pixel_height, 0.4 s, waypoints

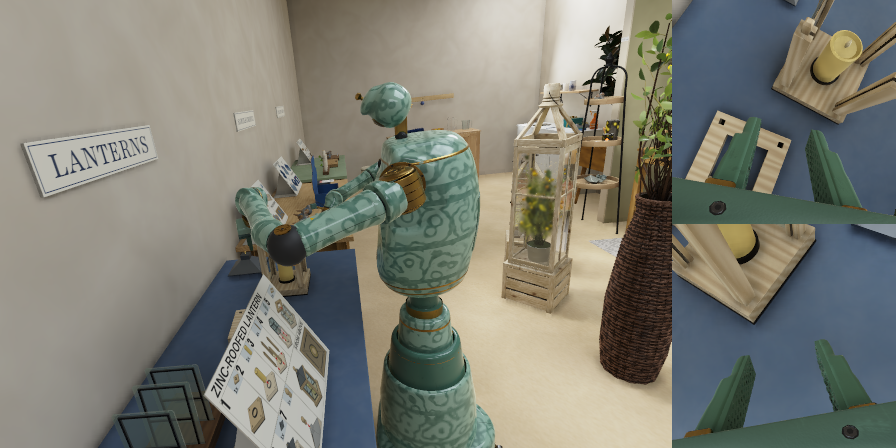R -148 582 1480, -47 76 -45, -70 -1 71, 52. L -300 428 1110, -15 85 51, 96 1 27, 40. Base. Camera 689, -3 33 95, 99 10 0

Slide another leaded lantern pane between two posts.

R315241108 L258244261 B478554461
